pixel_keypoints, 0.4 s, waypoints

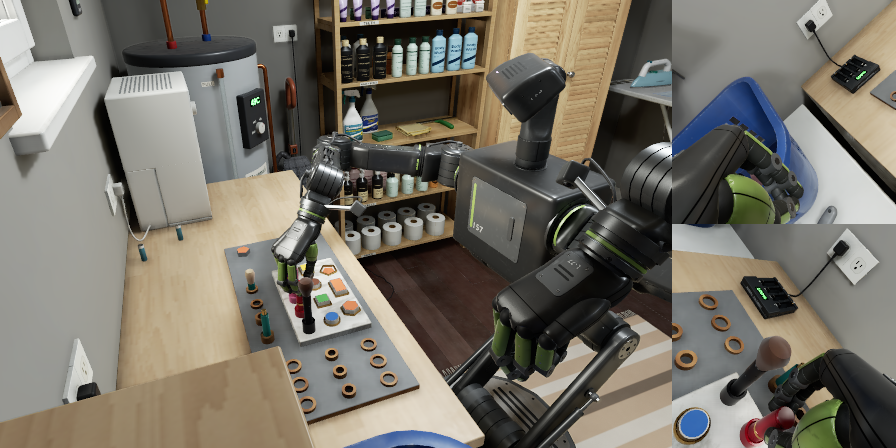R -72 128 941, 3 89 46, -65 37 -66, 12, tips 16 33 124, 24 60 126, 7 61 125, -10 43 56, -22 42 51. L 195 146 479, 3 88 48, 97 -14 19, 0, tips 15 -41 123, 24 -49 125, 6 -50 125, -10 -41 61, -22 -40 55. Camera 674, -3 -87 -49

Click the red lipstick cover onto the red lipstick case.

R460515499471584502458597497t500495500i500504500m500504501r500499500l500500500 L703564500691703500674709500t501498499i499501499m500501499r500500500l500499500
